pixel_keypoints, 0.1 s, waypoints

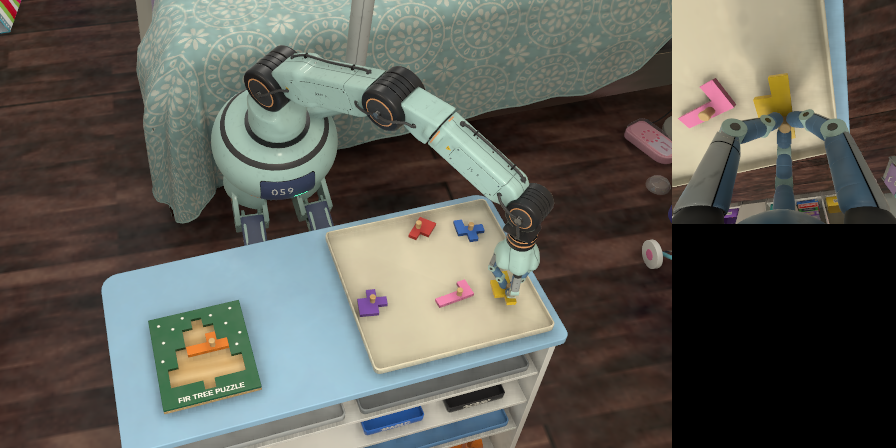R 379 135 1743, 0 67 74, 85 40 -36, 8, tips 0 -10 146, 10 6 146, -11 7 145. Base. Camera 1453, 1 -66 -75

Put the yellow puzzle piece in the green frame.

R650539474647599467655605466t500515491i480488487m519488487 B499500500
